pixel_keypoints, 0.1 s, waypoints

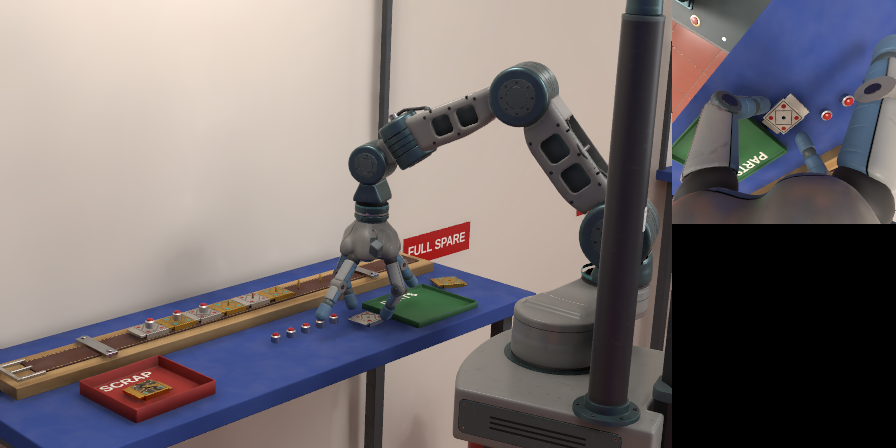R 58 145 1990, -2 96 27, -75 -19 63, 56, tips 0 -38 158, 124 0 138, 0 37 158, -124 0 138. Base. Camera 703, 2 -96 -27

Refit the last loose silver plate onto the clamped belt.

R533527500546630502517617499t500506500i499500500m500494500r500500500 B500500500
